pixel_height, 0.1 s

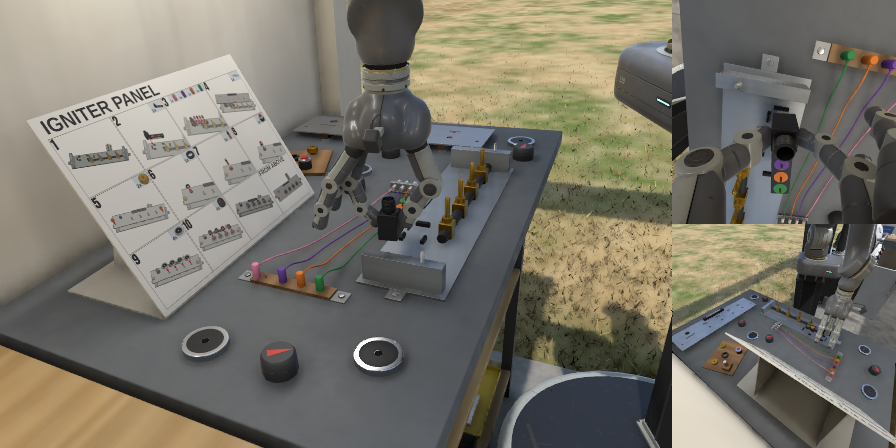R 51 340 683, 0 100 0, -95 0 33, 21, tips 0 -23 175, 30 94 177, 0 21 178, -30 95 176. Base. Camera 428, -3 46 89, 100 8 0

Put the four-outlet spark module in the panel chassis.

R395219071500514499485t500525488i500500500m500458477r500501500 B500500500
